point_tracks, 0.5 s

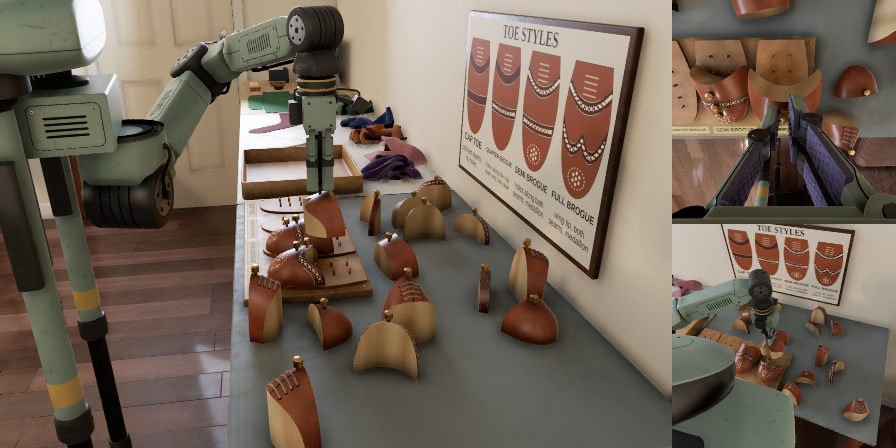R -28 -77 976, 2 92 39, 13 38 -91, 9. Base. Camera 1312, -1 -92 -39
0: (316.5, 108.7, 0.929)
1: (317.7, 175.7, 0.989)
2: (319.5, 180.9, 0.962)
base: (0.000, 0.000, 0.000)

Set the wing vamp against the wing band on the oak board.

0: (317.7, 151.4, 0.960)
1: (318.9, 214.6, 1.017)
2: (320.2, 218.9, 0.999)
